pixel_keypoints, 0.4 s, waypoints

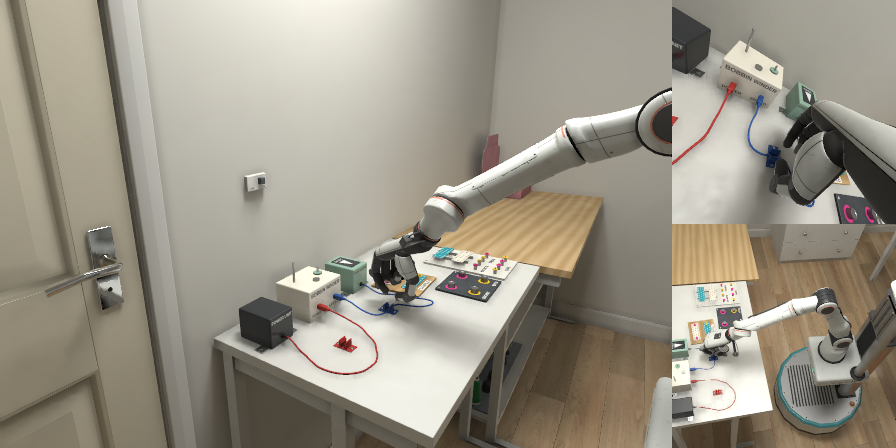R 145 188 1085, 1 96 29, -62 -22 76, 13, tips 25 42 154, 25 91 156, 9 62 105, -14 57 94, -31 55 84. Base. Camera 528, -2 -96 -28

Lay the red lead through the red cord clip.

R542568363544646367538639367t500500501i500500500m500500500r500501499l501500500 B500500500
